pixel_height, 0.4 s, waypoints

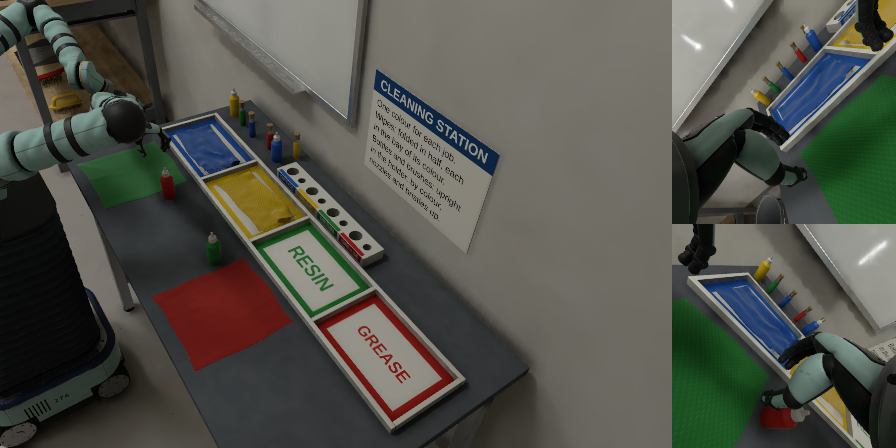R -466 949 1288, 1 100 2, 81 -2 58, 43, tips 12 11 105, 18 67 106, 3 68 105. L -567 948 1431, 2 100 1, -81 3 -59, 44, tips 12 -11 104, 18 -68 106, 3 -68 105. Base. Camera 1066, 5 68 73, 100 -7 0

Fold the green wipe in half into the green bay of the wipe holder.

R140168071499500500501t500500500i500500500m500500500 L118137071500500501499t500500500i500500499m500500500
